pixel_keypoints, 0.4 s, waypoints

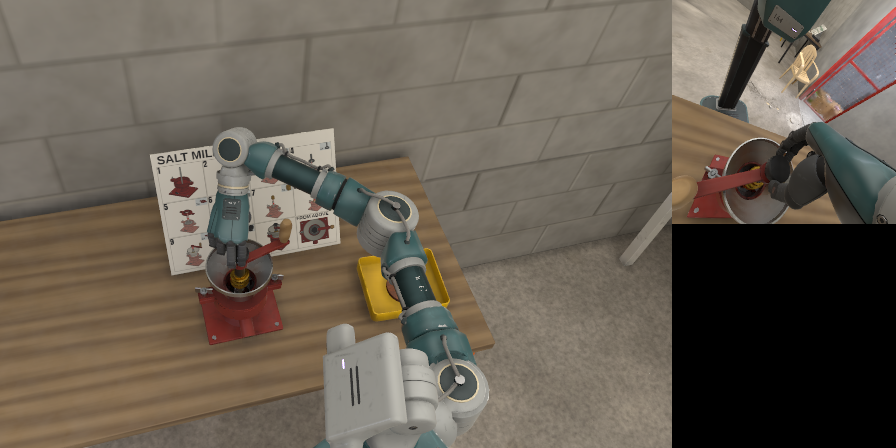R -197 56 1364, -11 60 79, -2 80 -60, 34, tips 15 20 124, 24 69 126, 6 68 126, -10 40 66, -21 39 59. Base. Camera 2153, 10 -59 -80

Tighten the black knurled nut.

R402486501406529497400550505t501520496i499487497m500489496r500500495l501501496 B500500500
